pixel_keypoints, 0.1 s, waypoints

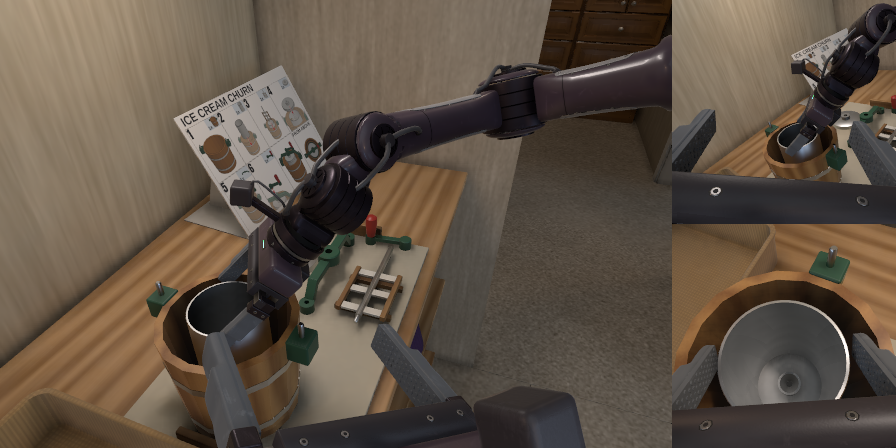R -143 106 606, -69 65 33, -13 -56 82, 110. L -16 81 296, -43 -44 79, 86 7 50, 110. Camera 615, -2 -83 -56

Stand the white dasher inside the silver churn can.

R464493486399636490412541498 L581905498556680499373701498
